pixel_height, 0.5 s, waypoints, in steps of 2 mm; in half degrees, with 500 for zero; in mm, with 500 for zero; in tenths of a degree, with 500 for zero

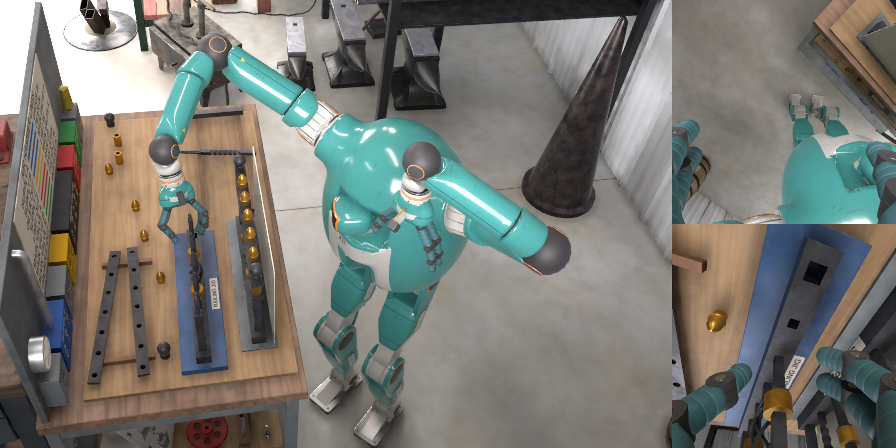R -298 1455 1292, 19 94 -28, 85 -1 53, 51, tips 0 -34 146, 12 33 147, -12 33 146. L 211 1170 1030, 0 100 0, -78 0 63, 126, tips 0 75 145, 12 -74 147, -12 -74 147. Base. Camera 2446, 4 73 68, 100 -6 0

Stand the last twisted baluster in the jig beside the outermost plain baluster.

R195191477502451523501t500500500i500500500m500500500 L405243638 B500500500
